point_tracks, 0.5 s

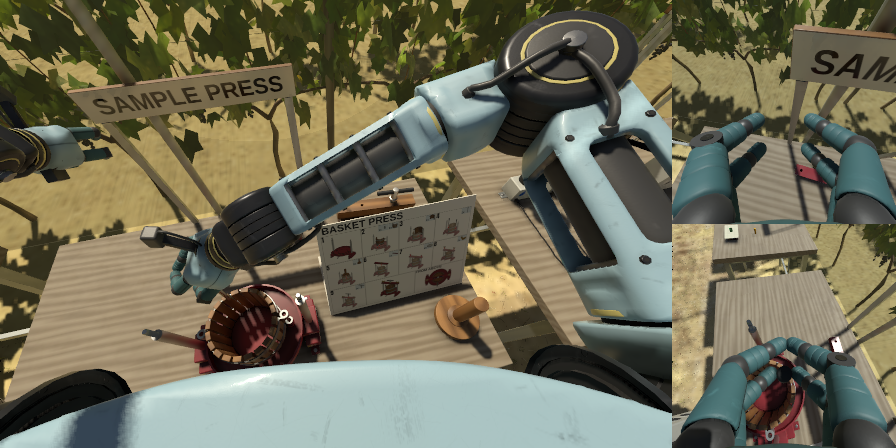R -239 83 416, -71 37 60, -4 -87 49, 0, tips 19 -4 131, 19 9 131, -19 15 131, -19 -15 131. L -491 -143 491, -30 -27 91, 92 -33 20, 40, tips 19 28 131, 19 -28 131, -19 -28 131, -19 28 131. Base. Camera 780, 0 -52 -86
0: (221.4, 251.5, 0.344)
1: (187.3, 279.4, 0.411)
2: (190.3, 267.6, 0.421)
3: (0.019, -0.004, 0.131)
4: (0.019, 0.009, 0.131)
5: (-0.019, 0.015, 0.131)
6: (-0.019, -0.015, 0.131)
10: (32.5, 149.5, 0.382)
11: (98.6, 144.9, 0.497)
12: (63.8, 153.4, 0.485)
13: (0.019, 0.028, 0.131)
14: (0.019, -0.028, 0.131)
15: (-0.019, -0.028, 0.131)
16: (-0.019, 0.028, 0.131)
base: (0.000, 0.000, 0.000)

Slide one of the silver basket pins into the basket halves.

0: (174.0, 296.5, 0.339)
1: (145.1, 327.1, 0.398)
2: (146.8, 314.0, 0.407)
3: (0.019, -0.001, 0.130)
4: (0.019, 0.005, 0.129)
5: (-0.019, 0.011, 0.130)
6: (-0.019, -0.011, 0.130)
